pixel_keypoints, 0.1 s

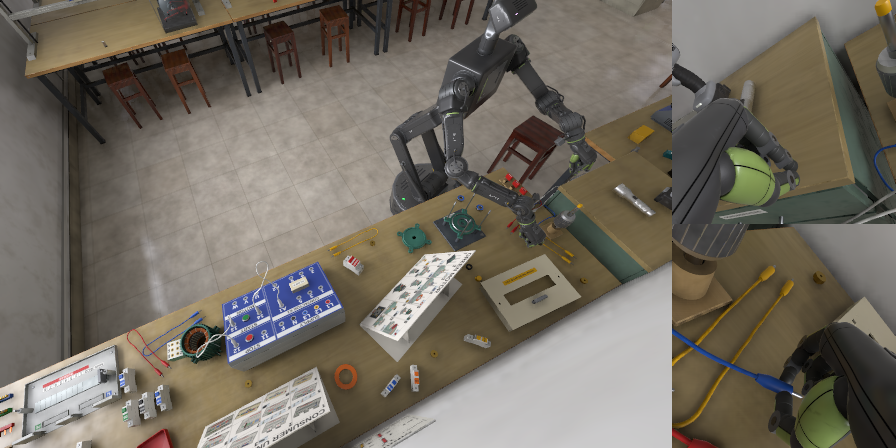R 836 78 1331, 7 51 86, 72 57 -39, 0, tips 17 36 105, 20 56 108, 6 45 63, -10 43 56, -22 42 51. L 1030 -222 1311, 15 63 76, -63 -53 56, 0, tips 14 -39 125, 18 -50 125, 6 -44 74, -10 -40 66, -21 -39 59. Base. Camera 2018, -4 -51 -86

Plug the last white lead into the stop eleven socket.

R700507494684525495689529495t501510495i501490495m500500500r500500500l501499501 L749388500t502496499i500497500m500500500r500500500l500500499
